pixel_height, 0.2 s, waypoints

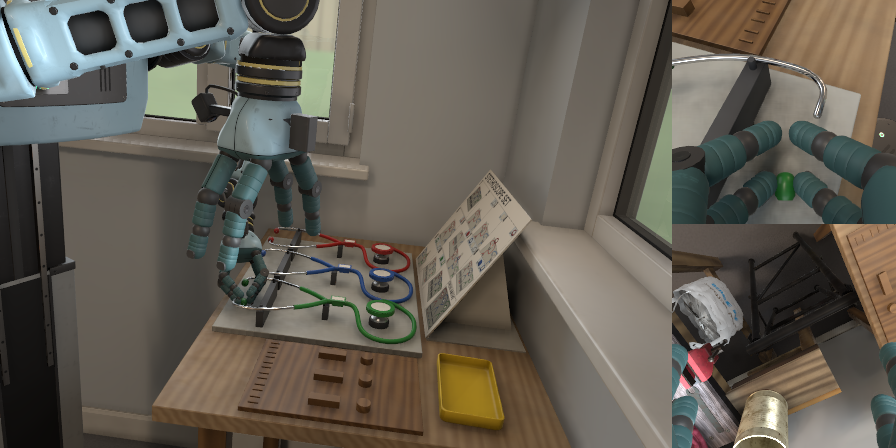R -58 188 522, 0 100 0, 55 0 84, 112, tips 19 -66 131, 19 66 131, -19 66 131, -19 -66 131. L -135 494 1003, 21 71 -68, -97 5 -25, 3, tips 18 10 130, 19 -9 129, -19 -12 131, -19 14 130. Base. Camera 522, 3 31 95, 100 -9 0

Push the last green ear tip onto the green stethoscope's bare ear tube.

R259232334500500500500 L244289039500500500506t500502501i500496502m500498501r500499501 B500500500
